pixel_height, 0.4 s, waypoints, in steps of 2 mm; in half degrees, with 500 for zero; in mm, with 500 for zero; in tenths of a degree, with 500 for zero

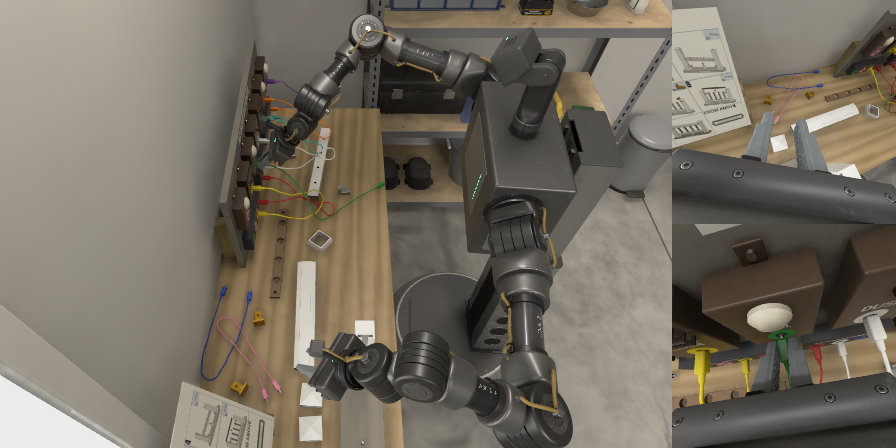R -233 1119 1045, -65 76 0, 0 0 100, 12. L -56 922 340, -61 70 36, 50 0 86, 26. Base. Camera 2101, 0 81 59, 100 0 0

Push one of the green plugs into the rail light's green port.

R255161492500500502488 L308360589 B500500500
